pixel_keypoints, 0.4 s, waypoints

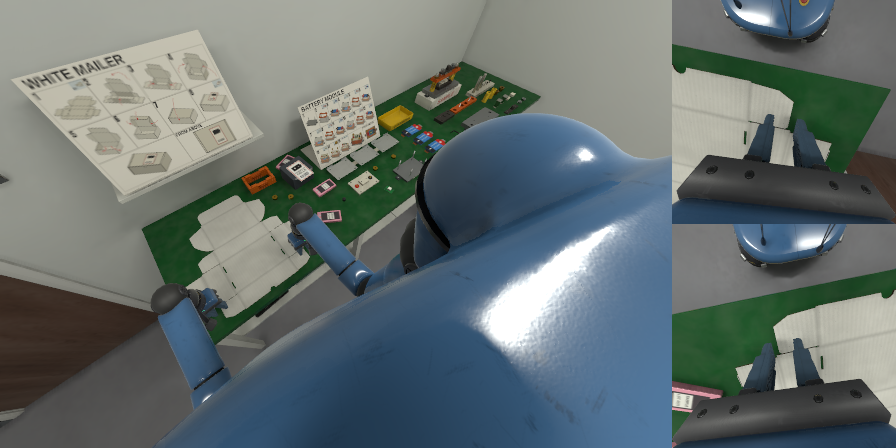R -127 98 876, -8 56 82, -77 49 -41, 28. L -400 288 763, 8 45 89, -77 60 -23, 29. Base. Camera 852, 0 -51 -86

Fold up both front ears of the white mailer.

R468516530 L365621536 B500500500
